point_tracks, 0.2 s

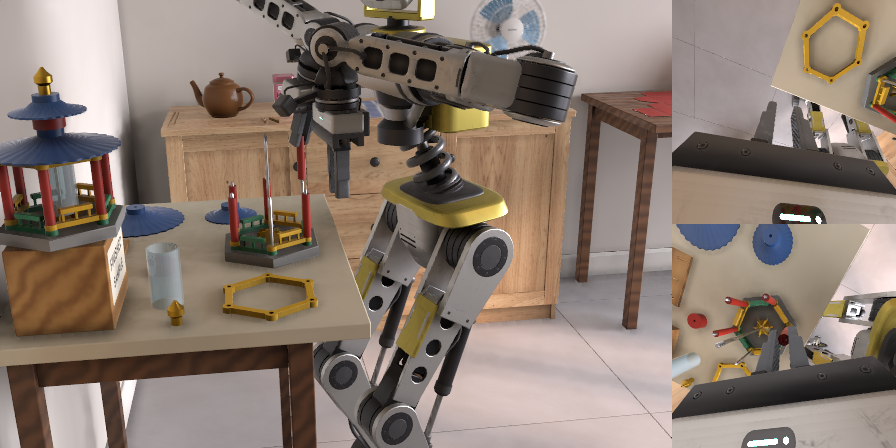R -69 -164 1549, -23 82 53, 70 -24 67, 13. L 5 -55 1211, 3 95 32, -27 -31 91, 22. Base. Camera 1358, -2 -94 -33
0: (312.4, 80.2, 1.485)
1: (292.5, 138.8, 1.538)
2: (305.3, 135.7, 1.560)
10: (336.1, 106.5, 1.173)
11: (334.3, 182.5, 1.231)
12: (342.1, 189.9, 1.192)
base: (0.000, 0.000, 0.000)

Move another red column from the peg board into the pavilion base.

0: (312.6, 82.9, 1.487)
1: (295.2, 140.7, 1.544)
2: (302.8, 138.9, 1.557)
